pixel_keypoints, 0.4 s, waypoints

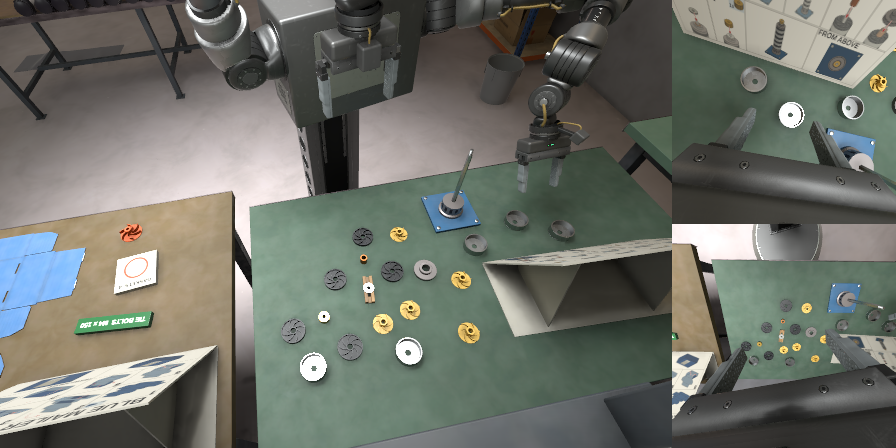R 40 -222 600, 5 58 81, 91 -36 20, 110. L 516 -101 857, 14 89 44, -98 19 -8, 76. Base. Camera 790, -5 -58 -81

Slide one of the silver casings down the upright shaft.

R522208500 L704391588670452574708463541 B500500500
